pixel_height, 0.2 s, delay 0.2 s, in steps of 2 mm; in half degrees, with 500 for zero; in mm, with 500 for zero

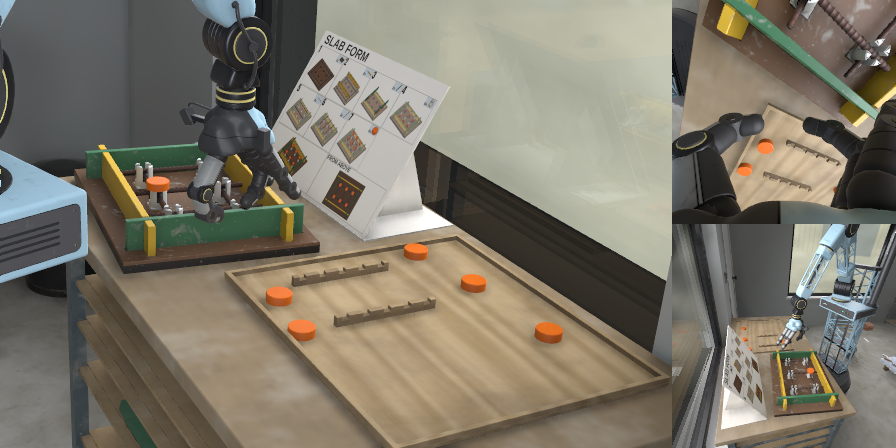R -121 655 1583, -1 100 3, 59 -2 81, 48, tips 0 -37 158, 30 124 158, 0 34 160, -30 119 162. Camera 1556, 2 39 92, 100 -6 0

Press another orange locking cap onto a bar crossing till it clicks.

R262227454500447499499t500500500i500502498m500501499r500506494
